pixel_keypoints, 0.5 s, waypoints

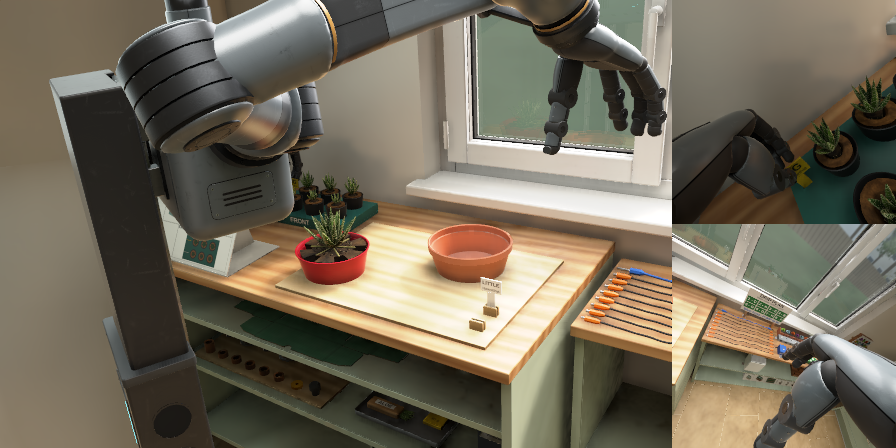R 295 -106 765, 10 92 39, 89 -26 37, 96, tips 17 -13 122, 29 106 123, 6 107 125, -18 107 121. L -130 -141 1989, 20 88 43, -64 45 -62, 8, tips 16 -33 124, 24 -58 125, 6 -56 125, -14 -43 57. Base. Camera 1520, -10 -92 -39

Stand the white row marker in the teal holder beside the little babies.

R757202498714378499789347499t500500500i500500500m500500500r500500500 L453340480456402477467393483t501508500i501490500m500488500r500503509 B500500500
